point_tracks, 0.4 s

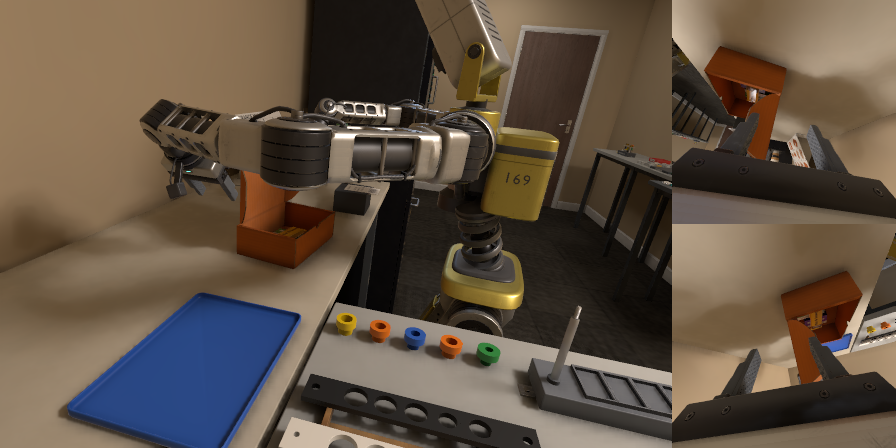R -111 -176 1162, -38 87 -32, 87 23 -43, 68. L -255 -69 832, 14 47 87, -95 -17 24, 68. Base. Camera 1277, 9 -93 -34
0: (313.8, 131.6, 1.200)
1: (285.5, 161.3, 1.181)
2: (310.0, 166.1, 1.143)
10: (189.2, 155.4, 0.727)
11: (197.5, 187.5, 0.843)
12: (233.7, 193.6, 0.821)
base: (0.000, 0.000, 0.000)

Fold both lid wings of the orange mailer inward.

0: (307.1, 133.1, 1.209)
1: (279.7, 162.2, 1.179)
2: (305.6, 167.0, 1.150)
10: (180.6, 157.0, 0.739)
11: (195.1, 187.1, 0.857)
12: (228.1, 194.4, 0.828)
